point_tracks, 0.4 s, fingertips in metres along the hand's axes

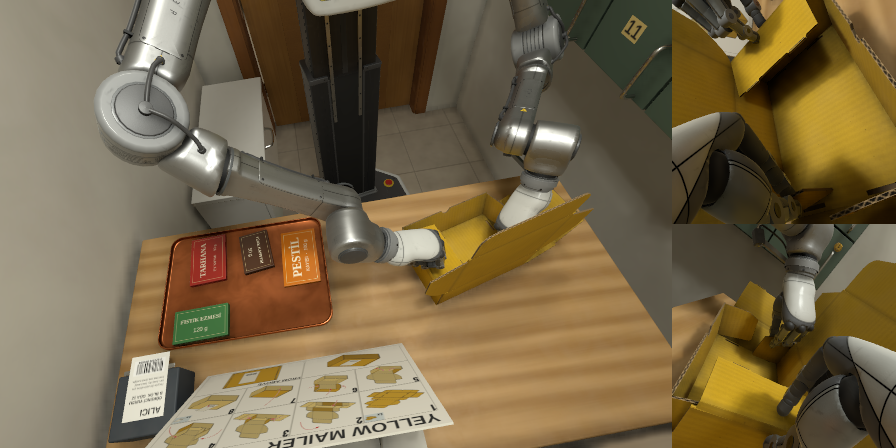R 192 76 712, 34 47 82, 93 -27 -23, 11, tips 15 31 134, 16 69 135, 7 47 80, -11 44 71. L 410 32 759, 43 55 72, 68 -72 14, 0, tips 17 -42 134, 18 -55 135, 7 -48 68, -11 -47 60. Base. Camera 751, -7 -52 -85
0: (416.2, 233.8, 0.614)
1: (416.6, 260.0, 0.716)
2: (430.9, 256.6, 0.709)
3 thumb: (0.015, 0.031, 0.134)
4 index: (0.016, 0.069, 0.135)
5 middle: (0.007, 0.047, 0.080)
6 ring: (-0.011, 0.044, 0.071)
10: (510.7, 206.7, 0.673)
11: (515.6, 233.9, 0.760)
12: (510.4, 240.2, 0.757)
13 thumb: (0.017, -0.042, 0.134)
14 index: (0.018, -0.055, 0.135)
15 middle: (0.007, -0.048, 0.068)
16 ring: (-0.011, -0.047, 0.060)
base: (0.000, 0.000, 0.000)

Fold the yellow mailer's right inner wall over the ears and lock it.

0: (405.5, 237.2, 0.617)
1: (410.9, 262.1, 0.718)
2: (424.0, 258.8, 0.710)
4 index: (0.017, 0.064, 0.134)
6 ring: (-0.011, 0.043, 0.071)
10: (510.3, 207.5, 0.674)
11: (515.3, 234.2, 0.763)
12: (510.0, 240.5, 0.760)
13 thumb: (0.021, -0.077, 0.115)
14 index: (0.024, -0.026, 0.119)
16 ring: (-0.012, -0.047, 0.060)
